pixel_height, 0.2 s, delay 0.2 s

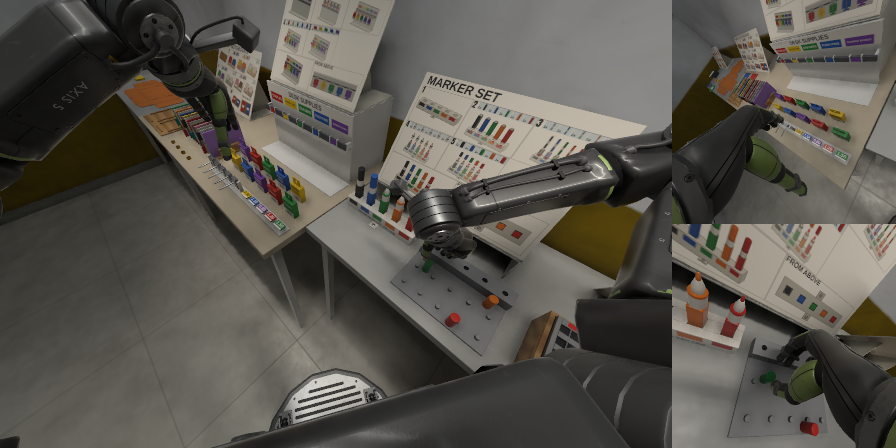R 232 443 295, 0 100 0, 88 0 47, 30, tips 15 25 124, 24 69 125, 6 70 125, -10 40 66, -21 39 59. L -212 223 421, 0 100 0, 22 0 -98, 96, tips 15 12 123, 21 -106 124, 4 -106 125, -13 -107 122, -28 -104 102. Base. Camera 524, 0 75 66, 100 0 0

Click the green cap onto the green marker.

R432256065500501500499t500499500m500500500r500500500l500500499 L228137300500500500500 B500500500
